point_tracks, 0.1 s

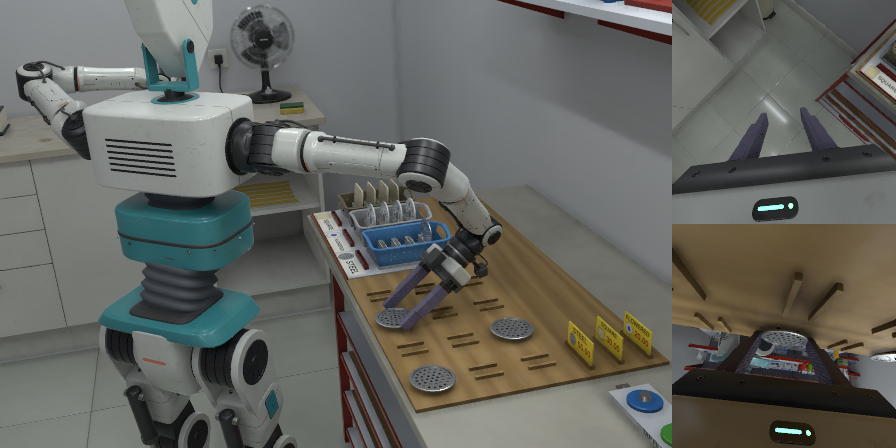R 132 192 1665, -71 71 3, 31 34 -89, 84. L -397 -201 2203, 24 68 69, 90 11 -43, 60. Base. Camera 1665, -7 -92 -38
0: (436.6, 273.5, 1.661)
1: (387.8, 302.5, 1.711)
2: (406.1, 324.2, 1.619)
10: (178.2, 119.1, 2.120)
11: (206.3, 152.9, 2.185)
12: (182.9, 151.0, 2.220)
base: (0.000, 0.000, 0.000)

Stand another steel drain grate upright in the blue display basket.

0: (436.5, 271.3, 1.659)
1: (388.6, 301.7, 1.704)
2: (405.0, 320.9, 1.622)
